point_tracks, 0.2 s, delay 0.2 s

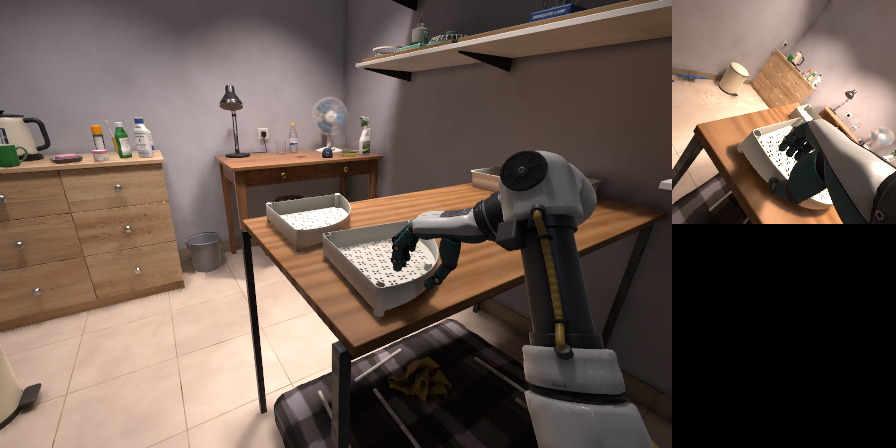R 131 79 512, -23 81 54, -78 -48 41, 40, tips 15 19 125, 21 75 125, 4 74 125, -12 75 122, -28 76 109. Base. Head -1 -10. Camera 1076, 1 -94 -35
0: (444.1, 210.5, 0.447)
1: (430.3, 281.0, 0.500)
2: (398.4, 261.2, 0.524)
3: (0.015, 0.019, 0.125)
4: (0.021, 0.075, 0.125)
5: (0.004, 0.074, 0.125)
6: (-0.012, 0.075, 0.122)
7: (-0.028, 0.076, 0.109)
base: (0.000, 0.000, 0.000)
head: (-0.018, -0.172)

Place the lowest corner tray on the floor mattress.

0: (448.6, 185.5, 0.433)
1: (433.8, 260.9, 0.485)
2: (401.0, 241.6, 0.510)
7: (-0.028, 0.077, 0.109)
head: (-0.020, -0.170)
